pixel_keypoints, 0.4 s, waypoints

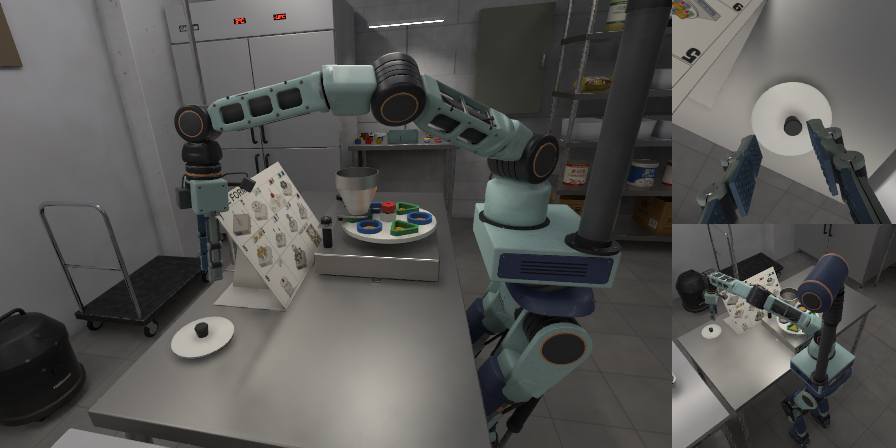R -257 84 723, -4 95 31, 56 28 -78, 47. Base. Camera 502, -6 -92 -38

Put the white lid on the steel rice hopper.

R358547517357616512367638516 B500500500
